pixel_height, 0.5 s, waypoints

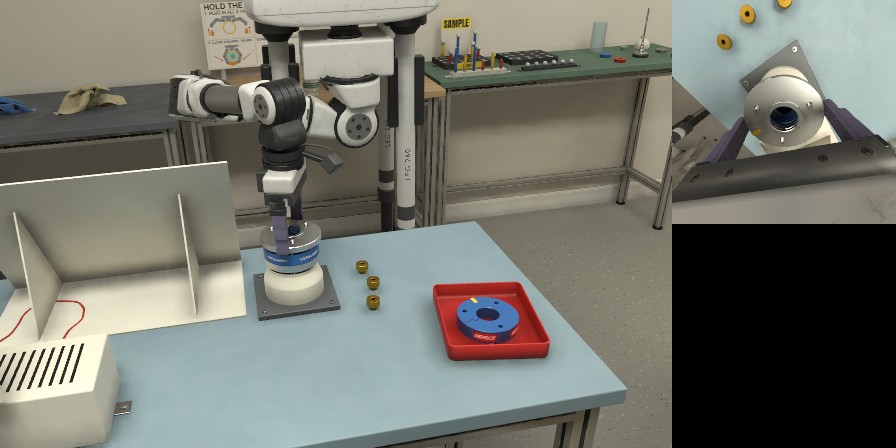R -97 462 900, 0 100 1, -14 1 -99, 103. Base. Camera 588, -2 45 89, 100 4 0

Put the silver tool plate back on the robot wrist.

R290233120500500500507 B500500500
